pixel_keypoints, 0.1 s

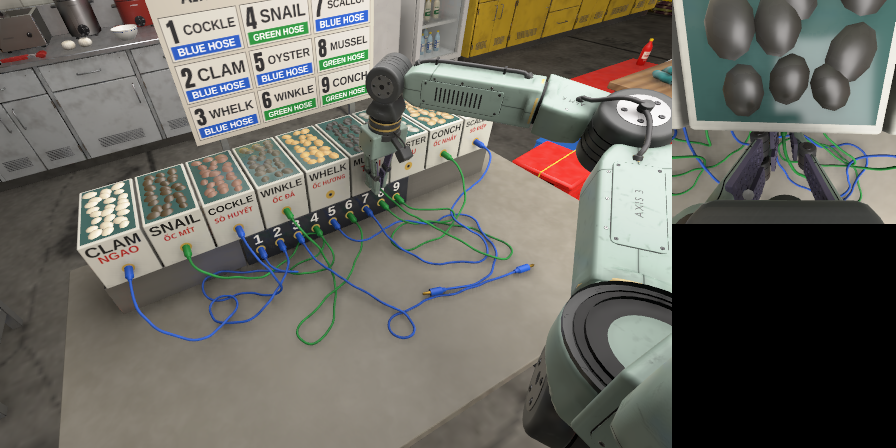R 95 -97 821, 0 66 75, 87 -37 32, 14. Base. Camera 608, -6 -74 -67

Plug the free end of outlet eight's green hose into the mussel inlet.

R546370498532442494549431501 B500500500
